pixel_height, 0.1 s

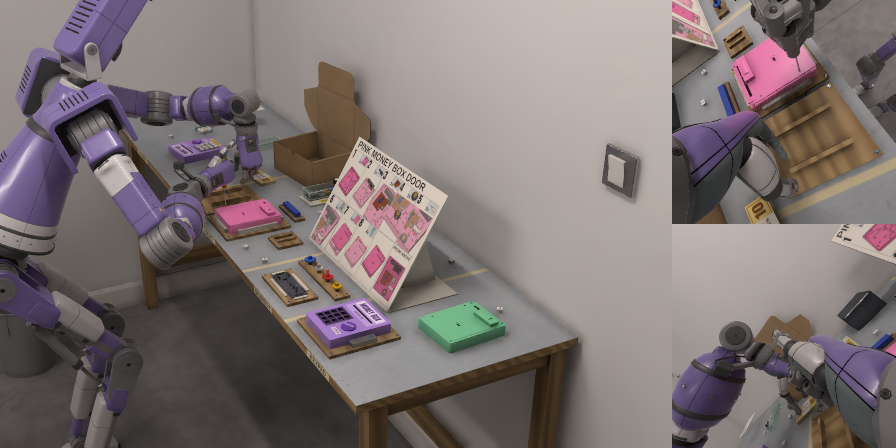R -327 960 2403, -18 -4 98, 98 -10 17, 0, tips 66 95 80, 23 44 59, 5 42 51, -12 41 47. L -282 1053 2502, -30 82 49, -43 -57 70, 18, tips 15 -24 124, 15 -70 125, 7 -43 74, -10 -40 66. Base. Camera 1122, 0 44 90, 100 0 0

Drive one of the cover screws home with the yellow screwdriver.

R218157157502505502500t499501500i500504497m500504502r500503499 L239173068500500500501t500500500i500501500m500500500r500500499 B500500500
